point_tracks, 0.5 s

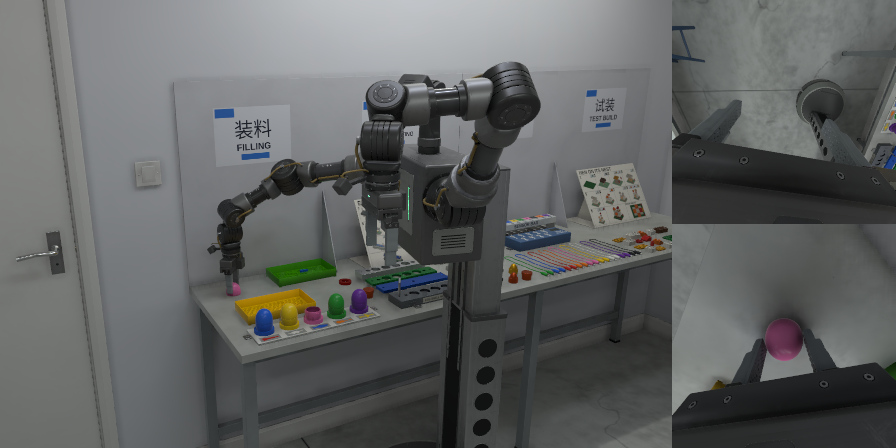R -374 229 2194, 0 96 28, 21 -27 94, 51. L 86 48 1165, 1 96 28, -24 -27 93, 110. Base. Camera 1660, 0 -96 -28
0: (230.3, 254.8, 2.160)
1: (228.3, 289.7, 2.161)
2: (235.6, 282.5, 2.227)
10: (380.5, 187.1, 1.131)
11: (369.7, 237.9, 1.226)
12: (390.3, 258.9, 1.104)
base: (0.000, 0.000, 0.000)

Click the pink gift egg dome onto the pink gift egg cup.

0: (230.6, 245.8, 2.147)
1: (228.9, 280.7, 2.149)
2: (235.7, 274.1, 2.212)
10: (380.6, 187.1, 1.132)
11: (369.8, 237.9, 1.226)
12: (390.4, 258.9, 1.105)
